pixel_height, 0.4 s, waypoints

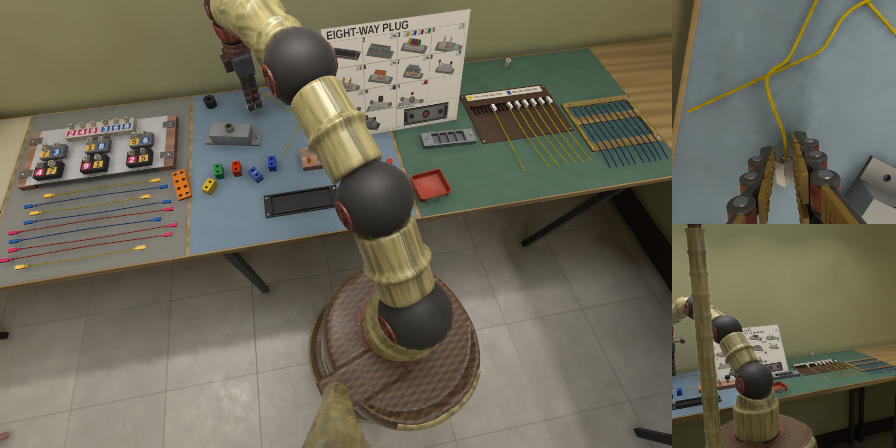R -260 689 746, 0 100 0, 46 0 -89, 15. Base. Camera 736, 0 91 42, 100 0 0

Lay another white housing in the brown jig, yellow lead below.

R241055211500515500496 B500500500
